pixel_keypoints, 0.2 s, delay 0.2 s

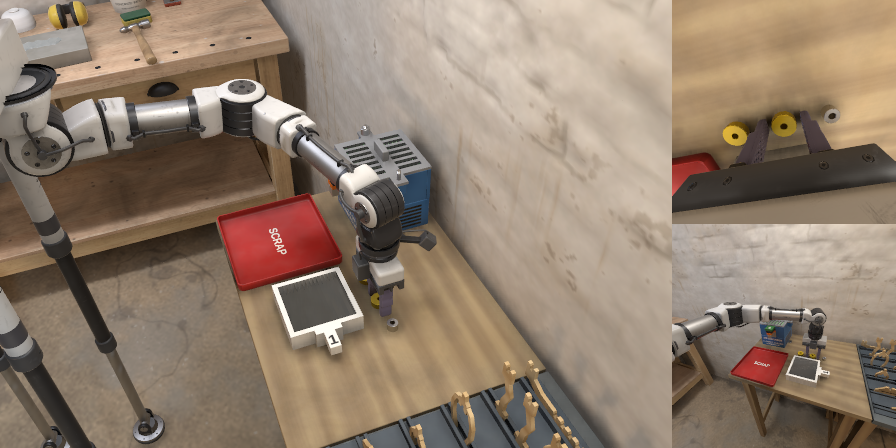R 80 138 1142, 5 76 65, 33 60 -73, 45. Base. Camera 865, -6 -76 -65

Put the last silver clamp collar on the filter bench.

R542514486536571487549606486
